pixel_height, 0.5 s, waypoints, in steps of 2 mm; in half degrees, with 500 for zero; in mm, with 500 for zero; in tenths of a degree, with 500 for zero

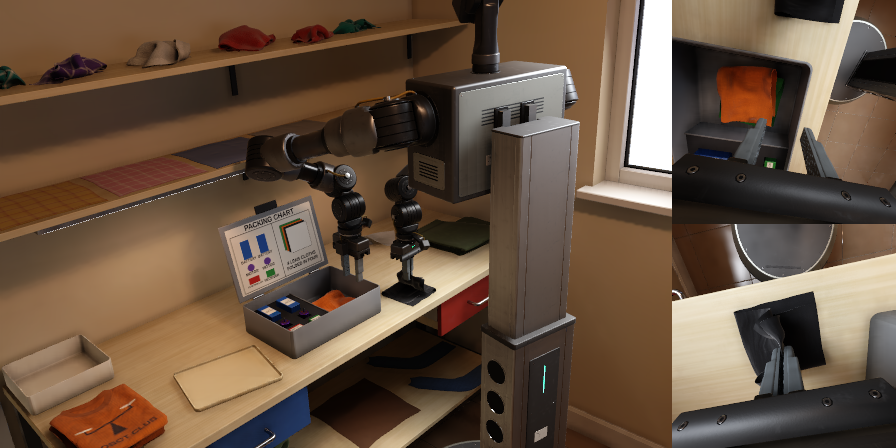R 166 902 1820, 0 100 0, -70 0 -72, 3. L -8 814 1674, 0 100 0, 64 0 -77, 46. Base. Camera 1746, -3 36 93, 100 7 0

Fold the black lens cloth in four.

R402288404500500499502 L352273466
